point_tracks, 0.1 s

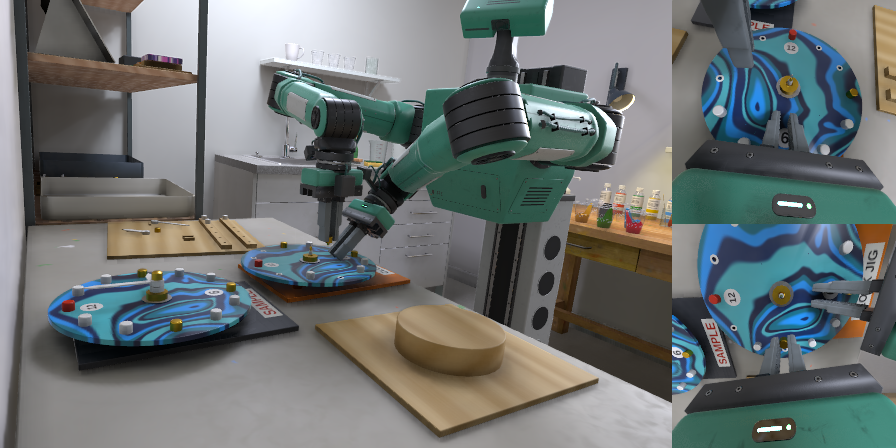R -14 19 861, -7 98 20, 76 -7 65, 12. L 4 57 950, -65 73 -21, -51 -21 84, 13. Base. Camera 292, 8 -98 -19
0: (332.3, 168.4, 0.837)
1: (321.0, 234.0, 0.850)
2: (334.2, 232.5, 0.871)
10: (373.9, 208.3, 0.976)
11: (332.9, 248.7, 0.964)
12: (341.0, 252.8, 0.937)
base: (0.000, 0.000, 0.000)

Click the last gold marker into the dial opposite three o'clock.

0: (343.6, 177.6, 0.806)
1: (334.2, 245.2, 0.823)
2: (342.7, 244.0, 0.836)
10: (373.0, 212.8, 0.975)
11: (332.9, 254.3, 0.965)
12: (341.0, 258.5, 0.938)
